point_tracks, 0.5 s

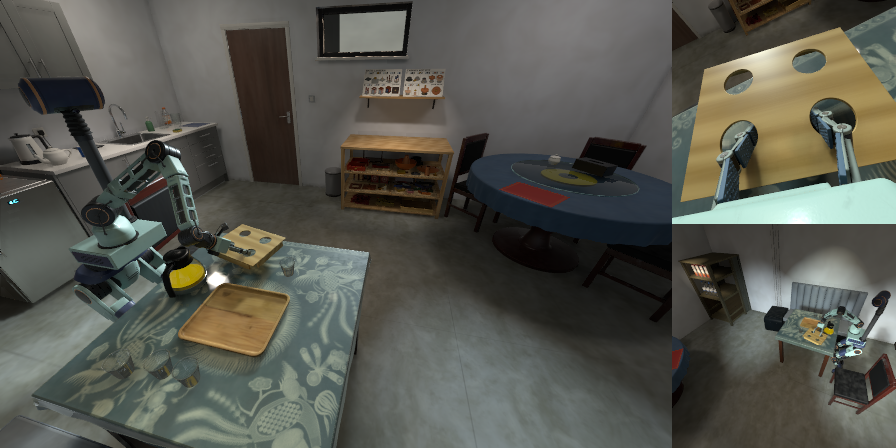R -462 124 1219, 32 28 91, 89 24 -39, 87. Base. Camera 1579, -1 -85 -52
0: (220.9, 243.8, 1.111)
1: (230.9, 245.8, 1.240)
2: (247.5, 251.9, 1.198)
base: (0.000, 0.000, 0.000)

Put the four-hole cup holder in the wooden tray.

0: (214.7, 239.3, 1.075)
1: (234.0, 242.9, 1.196)
2: (242.3, 251.8, 1.139)
